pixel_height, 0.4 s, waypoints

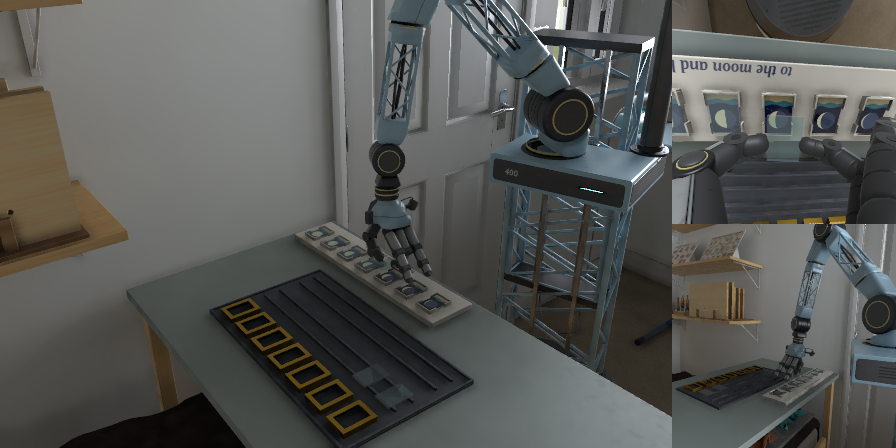R 104 810 1440, 0 99 -11, 59 -9 -81, 36, tips 0 -31 158, 30 118 163, 0 28 160, -30 116 164. Base. Camera 882, -1 43 90, 100 3 0

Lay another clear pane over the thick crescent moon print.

R388265054500500500497t500501500i500502499m500498500r500500500 B500500500
